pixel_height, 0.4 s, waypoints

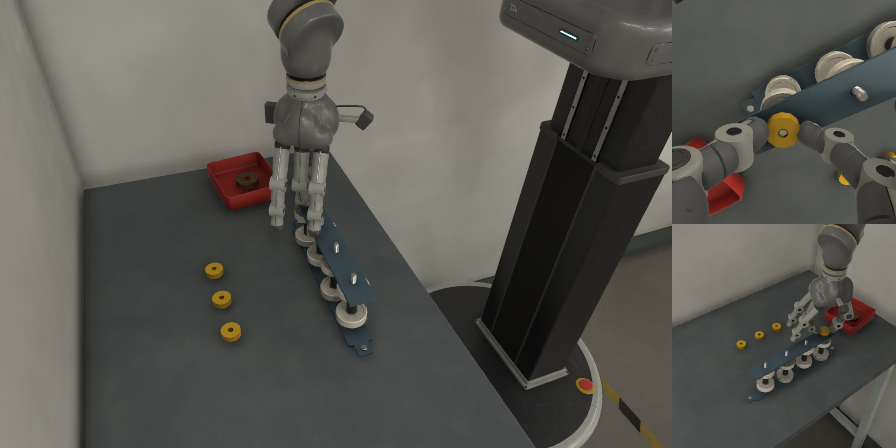R -37 507 713, 0 100 0, -16 0 -99, 22, tips 0 -25 175, 30 96 176, 0 21 178, -30 95 176. Base. Camera 629, 2 63 77, 100 -2 0

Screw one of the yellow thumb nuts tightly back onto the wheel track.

R306187121500601500485t500511496i500498501m500483494r500500500 B500500500
